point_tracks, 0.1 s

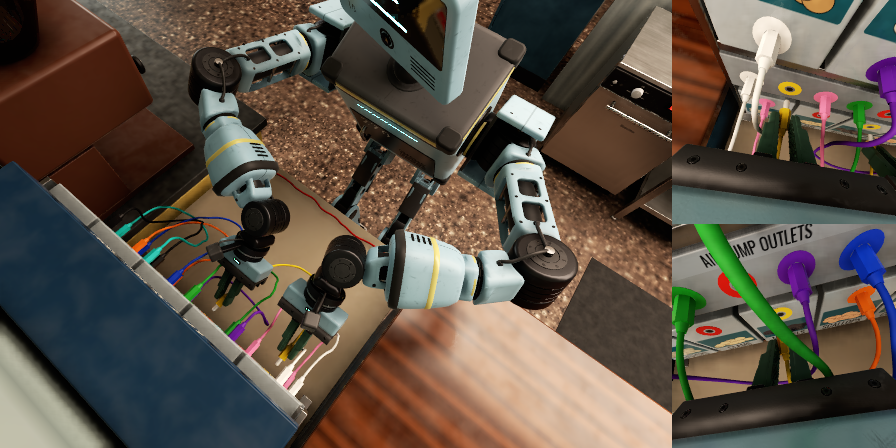R -235 153 776, -49 79 36, -78 -59 23, 14. L -86 228 677, -48 80 35, -79 -57 22, 14. Base. Camera 899, 7 -44 -89
0: (246.5, 251.9, 0.733)
1: (229.2, 300.4, 0.772)
2: (218.0, 290.3, 0.780)
10: (318.5, 299.1, 0.635)
11: (281.1, 340.9, 0.681)
12: (295.1, 352.7, 0.673)
base: (0.000, 0.000, 0.000)

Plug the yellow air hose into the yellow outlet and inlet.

0: (246.0, 251.9, 0.732)
1: (226.5, 298.4, 0.773)
2: (219.8, 292.4, 0.778)
10: (318.4, 299.7, 0.635)
11: (283.5, 343.5, 0.679)
12: (291.7, 350.6, 0.675)
